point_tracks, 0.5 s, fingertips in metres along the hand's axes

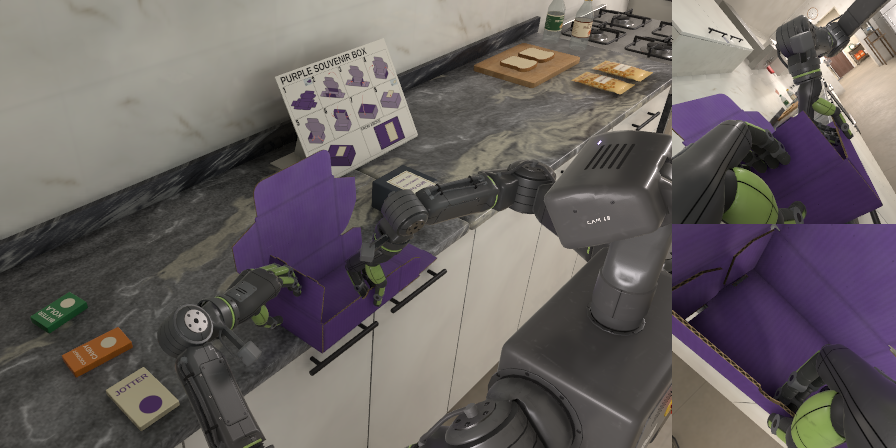R 70 148 1222, 21 88 42, -78 -11 61, 0, tips 15 36 123, 21 49 125, 5 49 125, -13 46 121, -28 49 110. L -92 146 1104, 36 37 86, -48 86 -16, 44, tips 16 -22 123, 21 -79 125, 4 -84 125, -12 -86 122, -28 -88 109. Base. Camera 1759, 0 -82 -57
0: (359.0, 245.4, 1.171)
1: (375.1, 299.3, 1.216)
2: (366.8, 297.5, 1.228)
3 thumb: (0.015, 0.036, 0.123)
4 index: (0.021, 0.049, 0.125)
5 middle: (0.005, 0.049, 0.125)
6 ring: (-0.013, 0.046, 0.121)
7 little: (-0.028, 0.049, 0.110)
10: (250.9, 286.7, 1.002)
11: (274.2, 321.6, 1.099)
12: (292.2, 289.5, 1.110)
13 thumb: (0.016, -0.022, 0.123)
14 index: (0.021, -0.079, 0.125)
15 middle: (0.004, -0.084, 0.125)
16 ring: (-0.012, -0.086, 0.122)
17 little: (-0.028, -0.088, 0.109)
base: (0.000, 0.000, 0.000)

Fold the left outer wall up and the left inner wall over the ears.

0: (359.1, 246.4, 1.173)
1: (375.6, 300.2, 1.217)
2: (367.2, 298.4, 1.230)
3 thumb: (0.016, 0.058, 0.113)
4 index: (0.019, 0.030, 0.115)
5 middle: (0.005, 0.048, 0.124)
6 ring: (-0.012, 0.044, 0.120)
10: (263.9, 280.4, 1.032)
11: (284.4, 318.1, 1.129)
12: (306.7, 277.2, 1.141)
13 thumb: (0.015, -0.008, 0.124)
14 index: (0.021, -0.089, 0.125)
15 middle: (0.004, -0.085, 0.125)
